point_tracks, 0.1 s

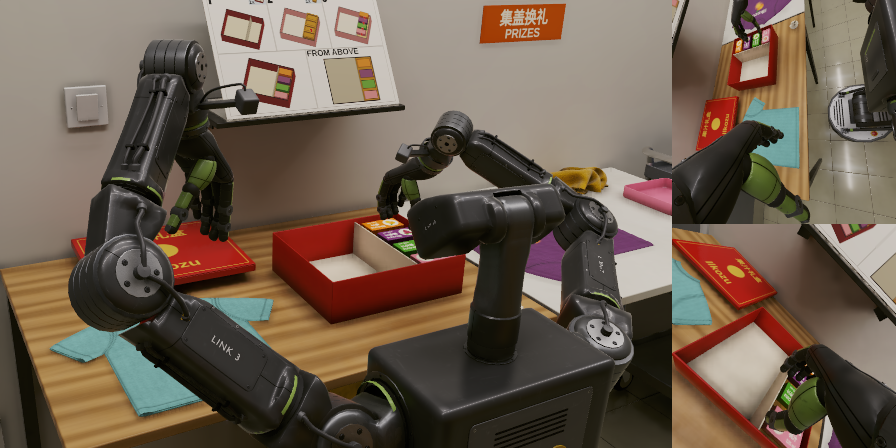R 125 -11 1529, -3 93 37, -64 -30 71, 60, tips 15 10 124, 21 84 126, 4 84 125, -12 85 122, -27 87 110. L -188 7 1050, -22 98 -1, -39 -9 -92, 96, tips 15 12 123, 21 -106 124, 4 -106 125, -13 -107 122, -28 -104 102. Base. Camera 731, 4 -93 -37
0: (401.9, 159.4, 1.485)
1: (412.1, 223.6, 1.501)
2: (384.2, 211.6, 1.557)
3: (0.015, 0.010, 0.124)
4: (0.021, 0.084, 0.126)
5: (0.004, 0.084, 0.125)
6: (-0.012, 0.085, 0.122)
7: (-0.027, 0.087, 0.110)
10: (216.0, 142.0, 1.051)
11: (172.1, 224.3, 0.997)
12: (219.4, 231.5, 1.103)
13: (0.015, 0.012, 0.123)
14: (0.021, -0.106, 0.124)
15: (0.004, -0.106, 0.125)
16: (-0.013, -0.107, 0.122)
17: (-0.028, -0.104, 0.102)
base: (0.000, 0.000, 0.000)

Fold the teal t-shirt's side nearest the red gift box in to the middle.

0: (400.3, 159.3, 1.484)
1: (410.7, 223.6, 1.500)
2: (382.8, 211.6, 1.556)
7: (-0.028, 0.086, 0.110)
10: (213.4, 142.8, 1.050)
11: (169.4, 225.3, 0.996)
12: (217.0, 232.4, 1.102)
base: (0.004, 0.032, 0.001)
